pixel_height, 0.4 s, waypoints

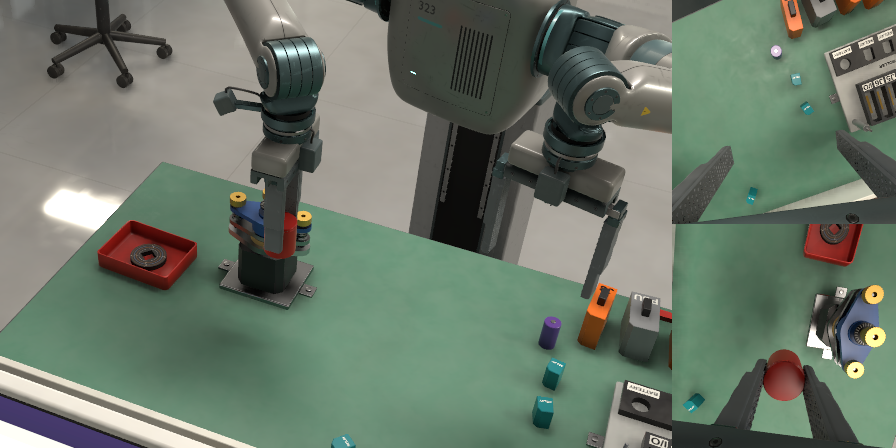R -10 857 1066, 0 100 -1, 33 1 94, 44. L 319 786 946, -1 100 0, 83 0 -56, 128. Camera 1051, 5 62 79, 100 -8 0

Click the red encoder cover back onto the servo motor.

R274169232501498500492 L538262265500500499500
